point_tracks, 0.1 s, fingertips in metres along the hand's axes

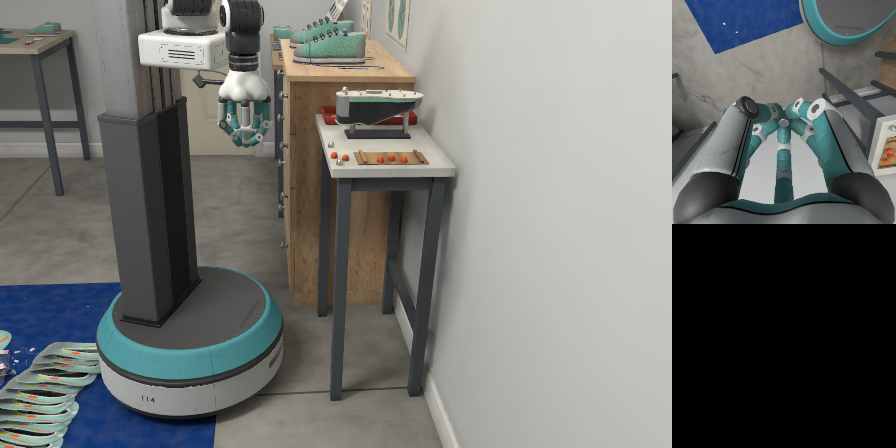R -191 -180 1276, -3 90 43, 90 -17 41, 13, tips 0 -16 146, 15 -4 146, 8 11 145, -8 11 145, -14 -4 145. Camera 1379, 3 -90 -43
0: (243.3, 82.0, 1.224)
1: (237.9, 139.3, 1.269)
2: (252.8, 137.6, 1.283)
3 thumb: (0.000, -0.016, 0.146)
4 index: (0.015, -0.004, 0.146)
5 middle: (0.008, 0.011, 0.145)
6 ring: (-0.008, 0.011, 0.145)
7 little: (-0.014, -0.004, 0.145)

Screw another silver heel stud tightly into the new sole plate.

0: (245.1, 81.0, 1.229)
1: (242.5, 137.7, 1.276)
2: (251.5, 136.6, 1.285)
3 thumb: (0.000, -0.008, 0.141)
4 index: (0.002, -0.001, 0.139)
5 middle: (0.003, 0.002, 0.140)
6 ring: (-0.003, 0.004, 0.140)
7 little: (-0.002, -0.002, 0.138)
